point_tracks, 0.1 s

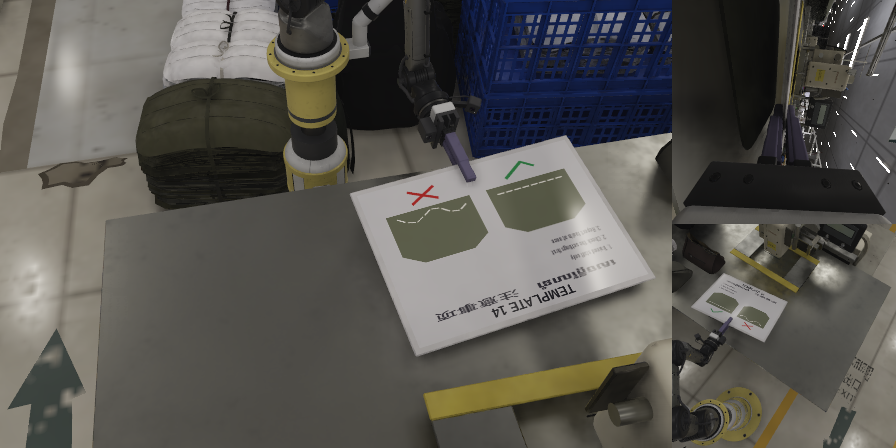R 230 -82 1102, 31 83 -46, 4 -49 -87, 4. Camera 884, -3 -63 -78
0: (440.5, 123.6, 1.157)
1: (465.6, 179.9, 1.112)
2: (468.6, 172.3, 1.091)

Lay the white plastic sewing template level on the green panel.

0: (448.7, 124.2, 1.165)
1: (478.3, 178.5, 1.120)
2: (481.7, 170.1, 1.098)
